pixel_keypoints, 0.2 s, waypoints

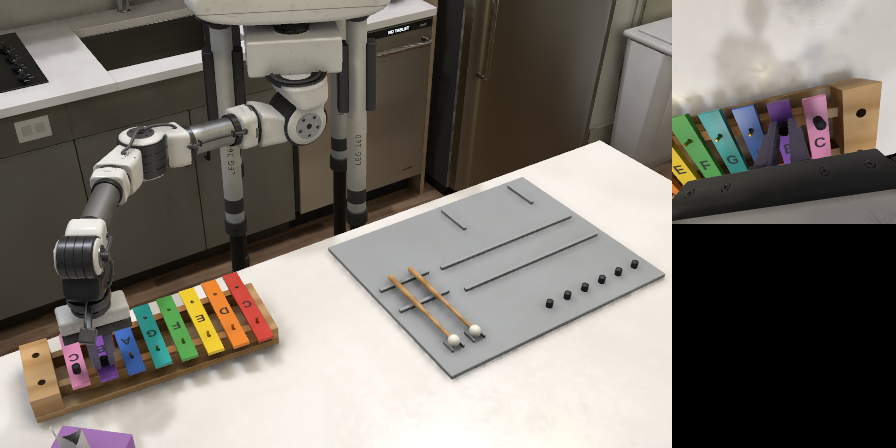R -400 232 1327, -1 81 59, -90 25 -36, 13. Base. Camera 1041, 0 -81 -59

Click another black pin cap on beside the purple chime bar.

R257630505275703504264709507
